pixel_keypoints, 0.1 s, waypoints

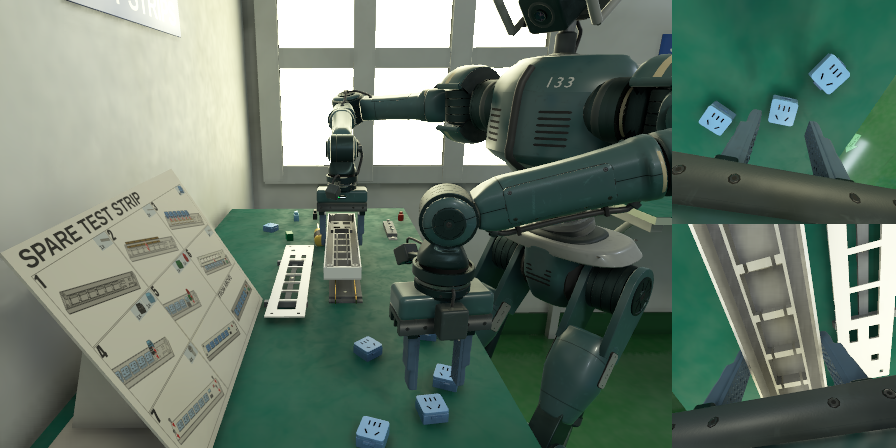R 14 36 1013, 0 95 30, -100 0 1, 71. L 123 189 548, 0 95 30, 99 -4 13, 50. Base. Camera 402, 0 -96 -30

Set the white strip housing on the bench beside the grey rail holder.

R521448490537524491502524491 L605593500623720500570727500 B500500500
